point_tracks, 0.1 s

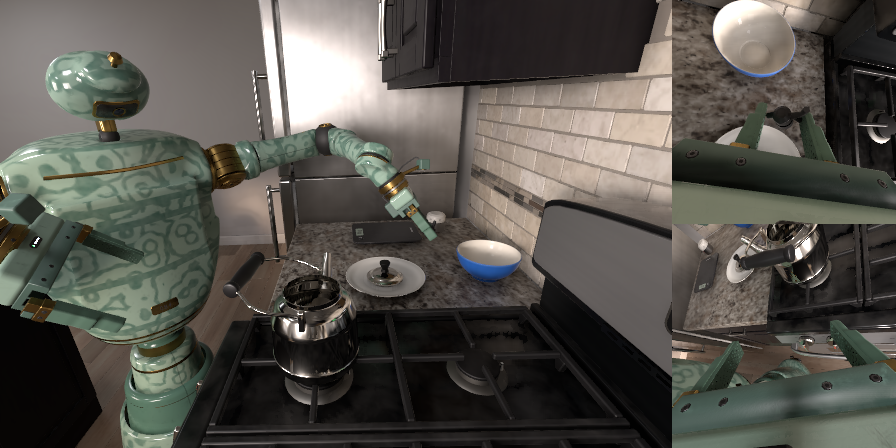R -290 84 447, 67 45 59, 25 61 -75, 110. L 220 17 769, 63 77 7, -18 24 -95, 42. Camera 1362, -5 -93 -36
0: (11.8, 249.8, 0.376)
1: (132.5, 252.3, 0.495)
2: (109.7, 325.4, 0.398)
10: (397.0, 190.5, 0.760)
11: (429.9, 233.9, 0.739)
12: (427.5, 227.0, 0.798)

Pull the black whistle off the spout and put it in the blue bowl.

0: (11.4, 249.8, 0.376)
1: (132.3, 252.3, 0.495)
2: (109.4, 325.4, 0.398)
10: (414.0, 192.2, 0.780)
11: (444.4, 234.8, 0.771)
12: (441.8, 227.7, 0.820)
